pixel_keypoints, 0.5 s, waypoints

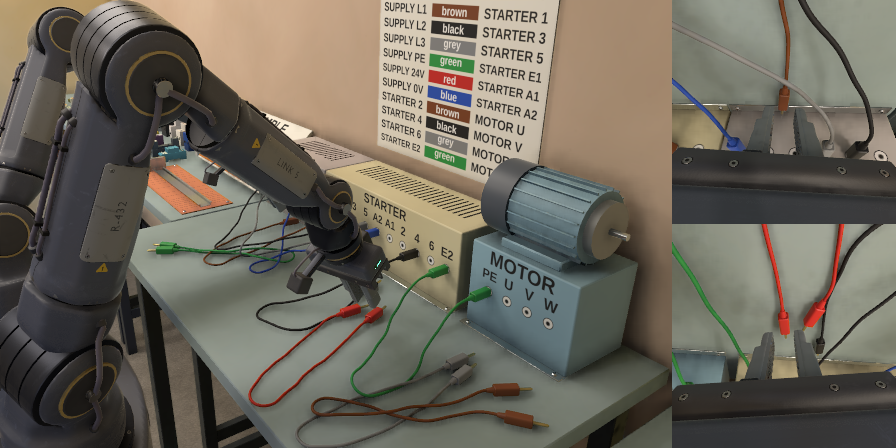R 45 112 945, 30 65 70, -79 -23 56, 21. L -127 -45 1319, 45 70 55, -47 -34 82, 21. Base. Camera 526, 0 -92 -39

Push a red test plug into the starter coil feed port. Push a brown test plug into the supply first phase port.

R513562534541631538530625525 L423428519450486511453491525 B500500500
